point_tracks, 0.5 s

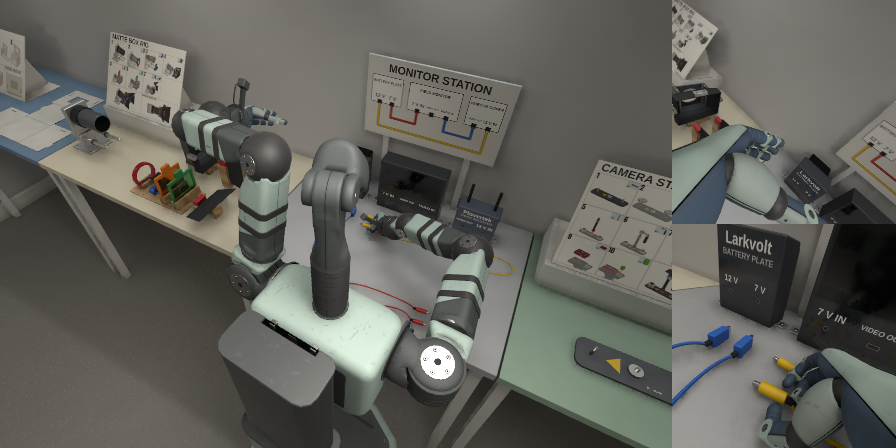R 111 12 1328, -52 40 75, 42 -65 64, 13, tips 14 22 91, 14 57 91, 5 37 62, -9 34 56. L -152 -275 1014, 88 6 48, 42 40 -82, 81, tips 13 10 103, 18 -89 104, 3 -89 105, -11 -90 102. Base. Camera 955, 1 -70 -71
0: (389.5, 211.6, 1.237)
1: (365.7, 229.7, 1.317)
2: (369.2, 223.4, 1.338)
3: (0.014, 0.022, 0.091)
4: (0.014, 0.057, 0.091)
5: (0.005, 0.037, 0.062)
6: (-0.009, 0.034, 0.056)
10: (230.5, 108.5, 0.957)
11: (282.7, 121.2, 0.973)
12: (271.3, 114.2, 1.055)
13: (0.013, 0.010, 0.103)
14: (0.018, -0.089, 0.104)
15: (0.003, -0.089, 0.105)
16: (-0.011, -0.090, 0.102)
base: (0.000, 0.000, 0.000)

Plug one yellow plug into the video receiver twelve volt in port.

0: (389.3, 212.2, 1.239)
1: (366.1, 229.5, 1.322)
2: (368.7, 224.8, 1.337)
3: (0.015, 0.027, 0.091)
4: (0.014, 0.050, 0.092)
5: (0.006, 0.037, 0.063)
6: (-0.009, 0.033, 0.056)
10: (230.6, 108.4, 0.958)
11: (282.8, 121.2, 0.974)
12: (271.4, 114.2, 1.056)
